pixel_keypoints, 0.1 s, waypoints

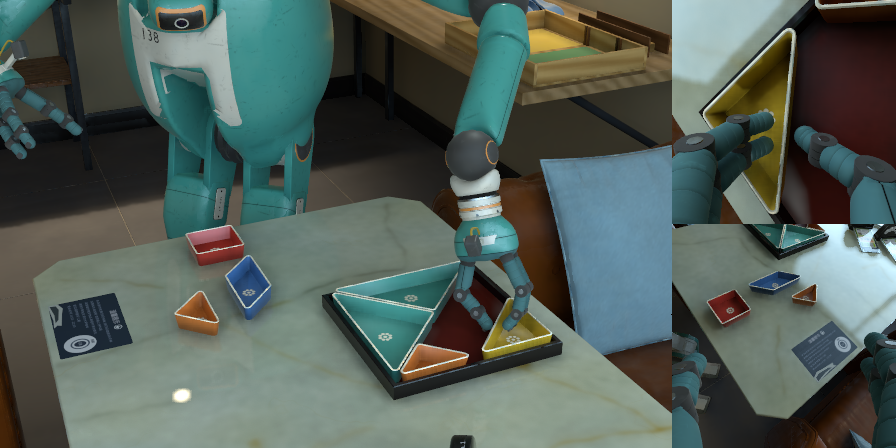R -445 -137 1444, 69 72 3, -25 28 -93, 126, tips 0 -75 146, 12 74 147, -12 74 147. L 229 134 1322, 17 98 7, -89 12 43, 17, tips 0 18 145, 12 -16 146, -12 -16 147. Base. Camera 1441, -3 -90 -44

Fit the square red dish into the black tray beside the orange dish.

L646491492648617491671614492t500499500i500501500m500500499 B500500500
